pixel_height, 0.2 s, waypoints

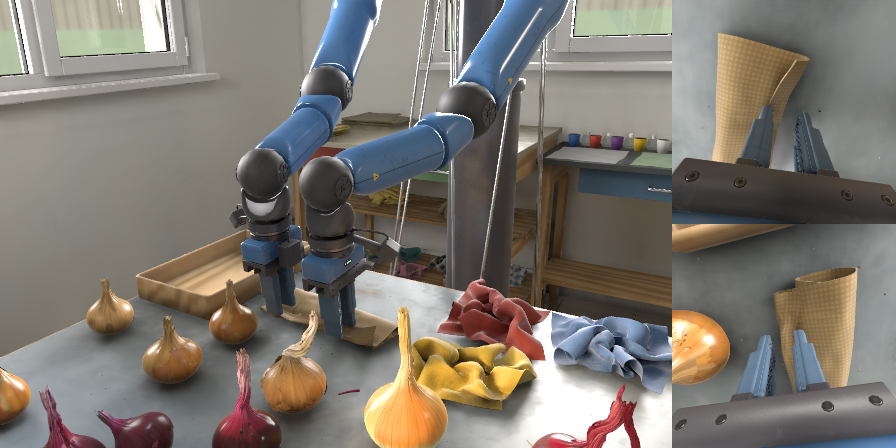R -106 419 879, 6 100 7, 58 -9 81, 22. L -9 419 800, 5 100 7, -58 9 -81, 25. Base. Camera 452, -1 31 95, 100 3 0

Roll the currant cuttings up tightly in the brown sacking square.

R279297040498500501505 L339317041498500501500 B500500500
